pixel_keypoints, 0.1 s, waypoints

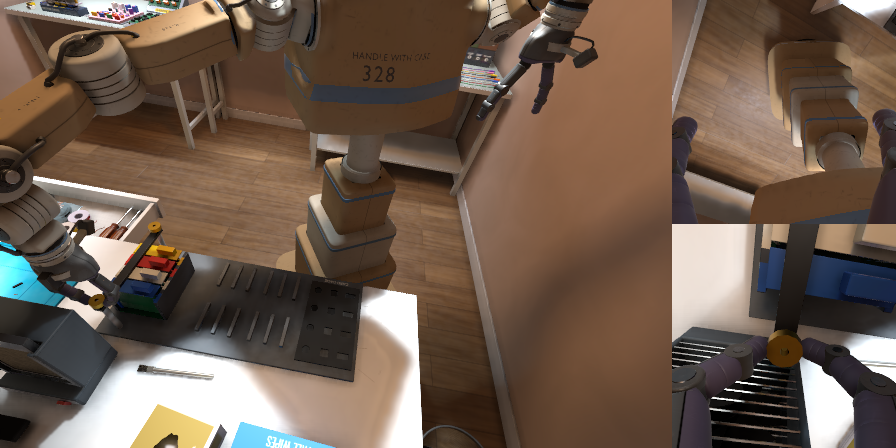R -454 144 582, -11 68 72, 99 10 6, 20, tips 0 -19 145, 0 18 146. L 351 -228 615, -11 68 72, -92 21 -33, 126, tips 0 75 146, 0 -74 147. Base. Camera 689, 11 -68 -72

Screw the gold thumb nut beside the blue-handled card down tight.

R227556499255608505267614495t500514494i500476490 L709231500645334500699325500 B501500500
